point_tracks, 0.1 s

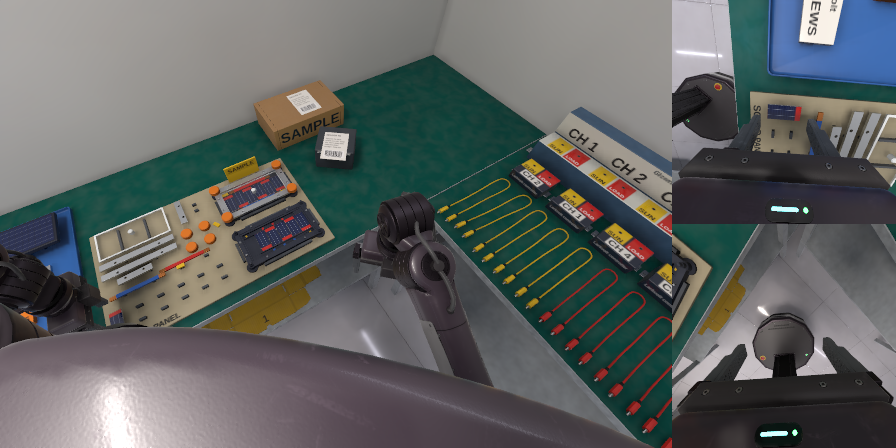R 103 101 617, 0 53 85, 98 18 -11, 110. L -505 203 640, -1 53 85, -52 -73 45, 66. Camera 720, 0 -52 -85
0: (394.1, 244.7, 0.515)
1: (353.7, 265.2, 0.624)
2: (415.7, 277.6, 0.610)
10: (58.3, 299.7, 0.538)
11: (99.0, 299.9, 0.660)
12: (105.4, 334.4, 0.621)

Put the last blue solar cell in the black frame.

0: (394.2, 244.6, 0.515)
1: (353.8, 265.1, 0.625)
2: (415.7, 277.6, 0.610)
10: (60.9, 300.5, 0.543)
11: (100.7, 300.4, 0.664)
12: (107.5, 334.6, 0.626)
